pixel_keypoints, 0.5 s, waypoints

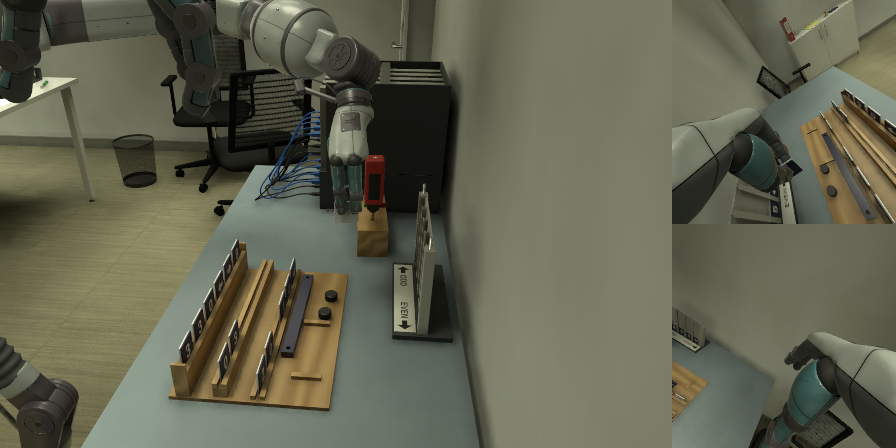R -170 -105 394, 0 88 47, 100 4 -7, 119, tips 21 -14 152, 30 130 154, 6 130 155. L 17 -40 969, 3 89 45, -3 -45 89, 0, tips 21 -48 153, 29 -69 154, 6 -68 155. Base. Camera 1433, 0 -88 -47

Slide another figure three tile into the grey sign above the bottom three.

R233084501182286501362291501t500500500 L530346509528438508533443510t500487496i500509497m500505498 B500500500
